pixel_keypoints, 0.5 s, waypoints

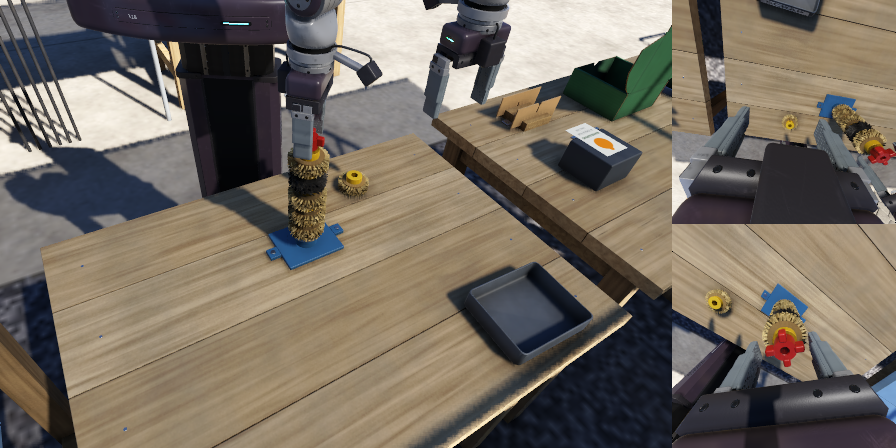R -43 -139 702, -7 70 71, -21 69 -70, 66. L 197 -201 714, -6 70 71, -86 32 -40, 94. Base. Camera 1414, 7 -70 -71

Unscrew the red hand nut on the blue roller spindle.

R475264499478356487467386513 L640204500 B500500500
